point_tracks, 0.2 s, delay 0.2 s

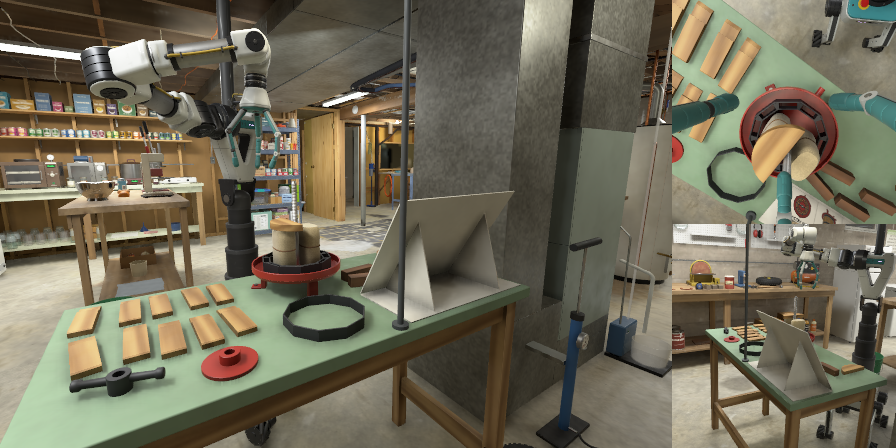R -229 -170 934, -4 99 15, 80 -6 60, 94, tips 0 -53 200, 46 27 200, -46 27 199. Base. Camera 342, -1 -98 -18
0: (254.5, 119.4, 0.915)
1: (234.4, 162.1, 0.900)
2: (272.7, 164.1, 0.968)
3: (0.000, -0.053, 0.200)
4: (0.046, 0.027, 0.200)
5: (-0.046, 0.027, 0.199)
base: (0.000, 0.000, 0.000)

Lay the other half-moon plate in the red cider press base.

0: (273.8, 131.4, 0.938)
1: (254.6, 173.3, 0.920)
2: (290.4, 174.5, 0.993)
3: (0.000, -0.054, 0.200)
4: (0.047, 0.028, 0.200)
5: (-0.047, 0.027, 0.199)
